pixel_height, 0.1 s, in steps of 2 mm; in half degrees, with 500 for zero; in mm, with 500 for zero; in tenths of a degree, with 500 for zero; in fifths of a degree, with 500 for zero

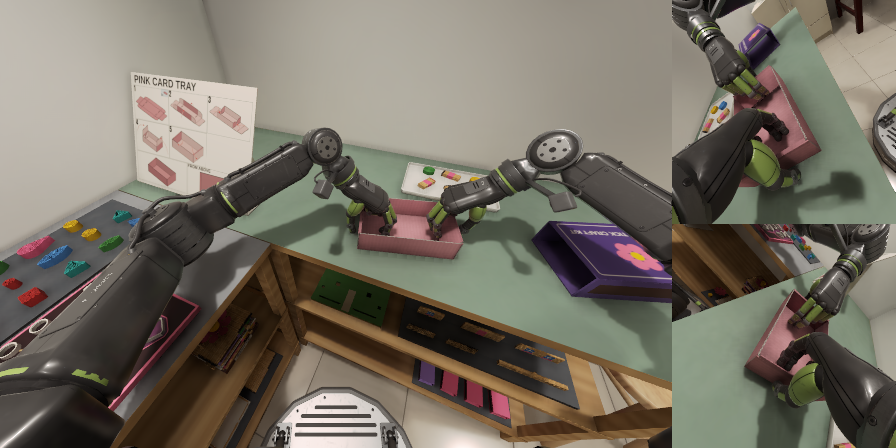R 257 376 350, 0 100 0, -99 0 15, 23, tips 15 29 123, 23 67 125, 6 67 124, -10 40 63, -21 39 57. L 77 388 369, 1 100 -3, -99 2 13, 55, tips 15 -11 124, 24 -83 126, 6 -79 125, -10 -40 66, -21 -39 60. Base. Head 0 45. Camera 1204, 0 71 71, 100 0 0

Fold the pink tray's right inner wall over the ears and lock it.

R447232412500500500496t500501500i500498500m500498500r500500499l501500499 L367231404499500502504t500500500i500500500m499491502r500500500l501500500 B500500500
